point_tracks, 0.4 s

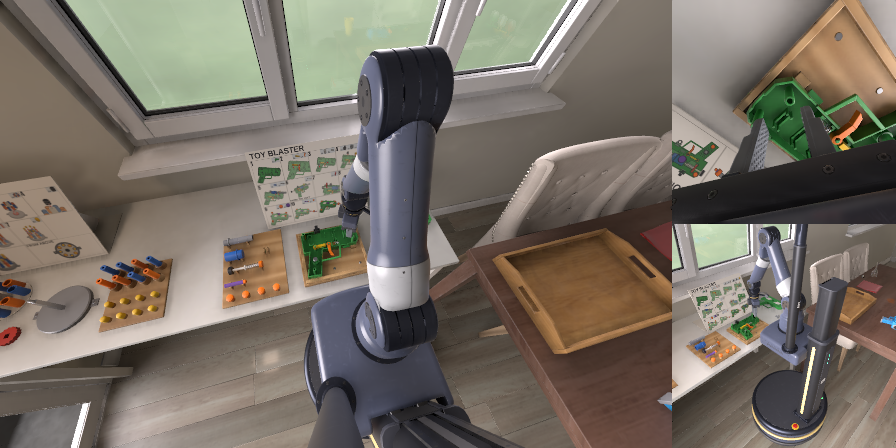R 53 17 799, -1 53 85, -25 82 -51, 38. Base. Head -13 58. Camera 1519, 0 -53 -85
0: (352.2, 208.0, 0.698)
1: (351.5, 221.1, 0.814)
2: (348.0, 234.6, 0.785)
base: (0.000, 0.000, 0.000)
head: (-0.228, 1.012)

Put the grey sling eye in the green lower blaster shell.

0: (390.8, 214.9, 0.685)
1: (387.5, 228.0, 0.799)
2: (379.7, 239.9, 0.774)
